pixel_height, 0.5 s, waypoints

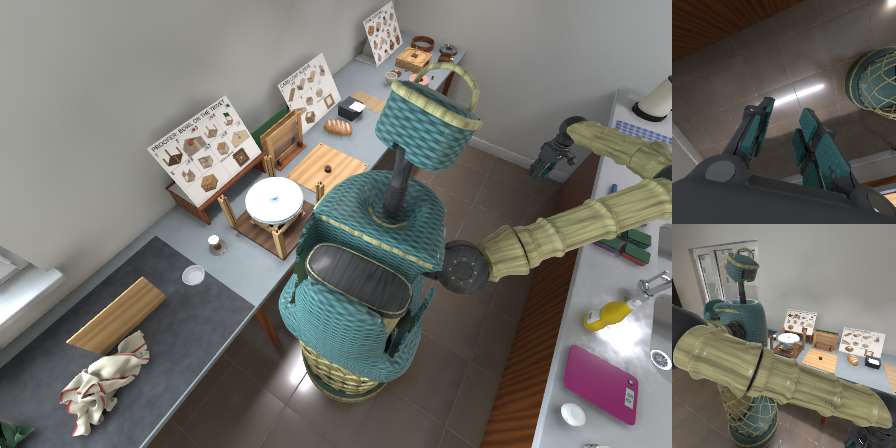R 874 942 907, 0 100 0, -94 0 -34, 36. Base. Camera 1237, 2 83 56, 100 -2 0

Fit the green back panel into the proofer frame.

R536172293 B499500564
